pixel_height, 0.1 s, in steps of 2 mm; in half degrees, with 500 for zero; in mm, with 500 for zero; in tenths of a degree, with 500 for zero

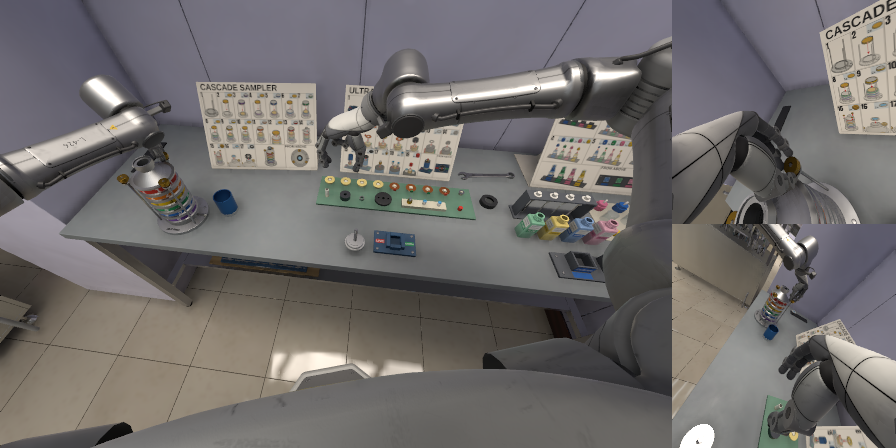R 13 412 480, 0 100 0, -93 0 36, 57, tips 13 14 134, 25 88 136, 7 88 135, -11 44 71. L -515 474 596, 1 100 0, 66 -1 -75, 16, tips 16 -33 133, 26 -73 136, 6 -59 132, -11 -46 61. Base. Camera 1484, 0 81 59, 100 0 0

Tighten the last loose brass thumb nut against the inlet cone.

R340163536500500500499t500500500i500500500m500499500r500500500 L159152506500481500516t499508500i499496499m501484502r500501506 B500500500
